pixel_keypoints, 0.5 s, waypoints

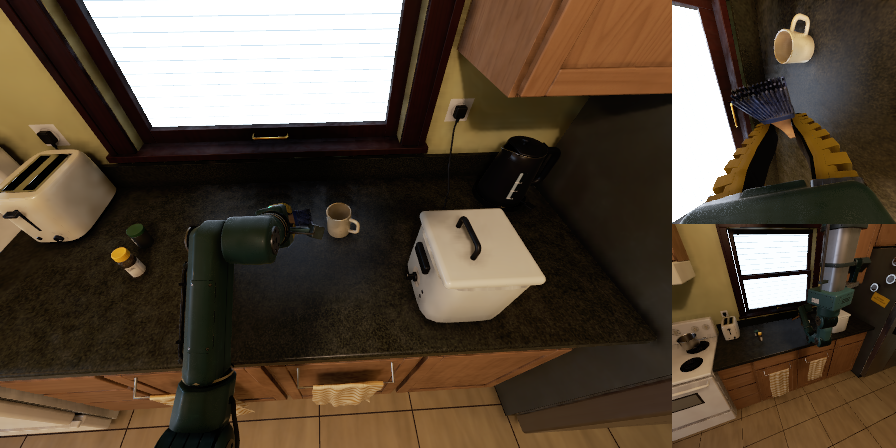R -114 -10 633, 4 -15 99, 21 97 14, 19. Base. Camera 702, 0 -66 -75

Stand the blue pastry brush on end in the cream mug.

R462473584473457568481467560 B500500500
